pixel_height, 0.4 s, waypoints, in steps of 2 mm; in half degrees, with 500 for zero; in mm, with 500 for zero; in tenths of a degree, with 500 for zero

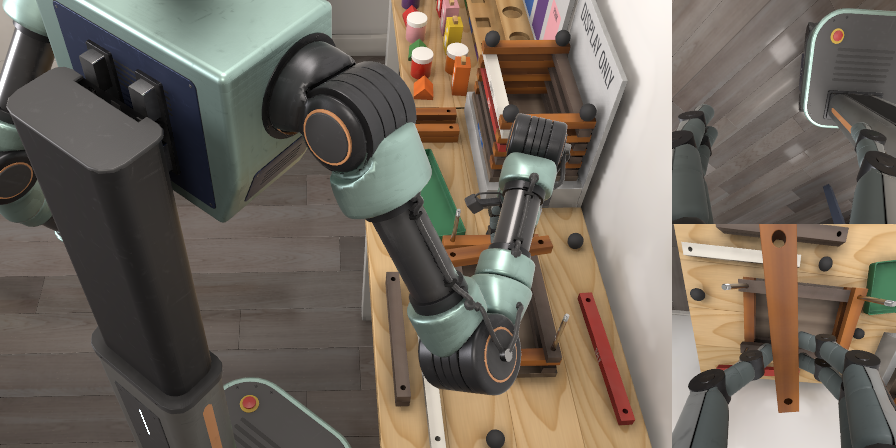R 280 997 779, 0 100 0, -17 0 98, 17, tips 0 -16 145, 12 18 147, -12 18 146. L -435 1367 911, 0 100 0, 78 0 -63, 126, tips 0 75 145, 12 -74 147, -12 -74 147. Base. Camera 2044, 1 77 64, 100 -1 0

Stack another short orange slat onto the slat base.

R509287506500517500485t500527486i500474488m500475489 L119306339 B500500500
